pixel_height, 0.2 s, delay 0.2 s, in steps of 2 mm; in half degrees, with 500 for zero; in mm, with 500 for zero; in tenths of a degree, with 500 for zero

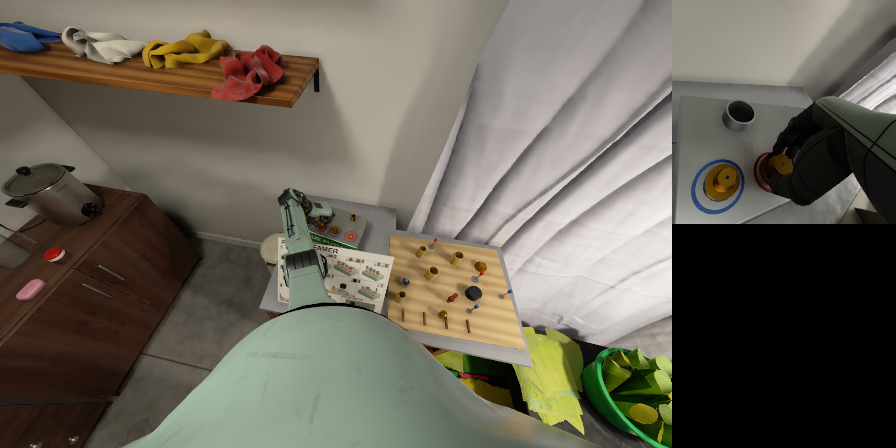R -56 855 652, 0 100 1, 89 -1 45, 29, tips 17 32 148, 31 76 150, 8 84 150, -13 52 68. Base. Camera 1747, 2 80 60, 100 -2 0

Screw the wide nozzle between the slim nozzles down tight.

R319220446499490500504t500497500i500502500m500502500r500500500 B500500500
